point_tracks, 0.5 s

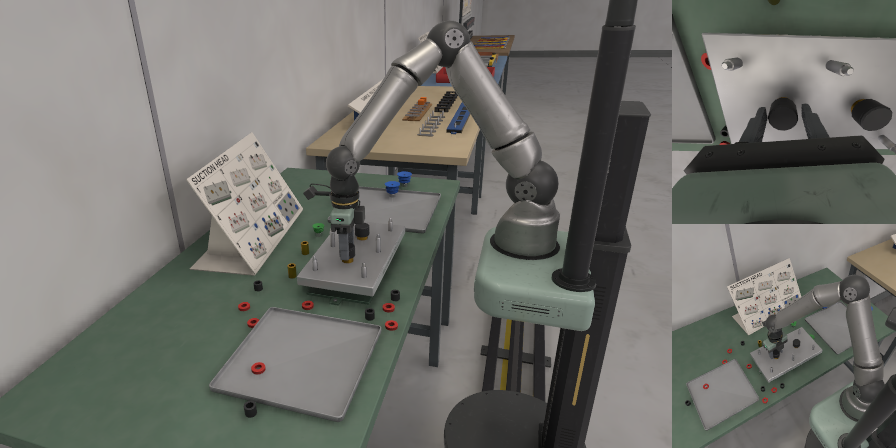R 28 62 1264, 5 90 43, 23 -43 87, 50. Base. Camera 700, -5 -90 -44
0: (344.0, 203.6, 1.212)
1: (343.3, 255.0, 1.233)
2: (349.2, 241.6, 1.294)
base: (0.000, 0.000, 0.000)

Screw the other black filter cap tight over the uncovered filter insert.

0: (344.2, 203.7, 1.212)
1: (345.6, 250.3, 1.254)
2: (347.4, 246.2, 1.273)
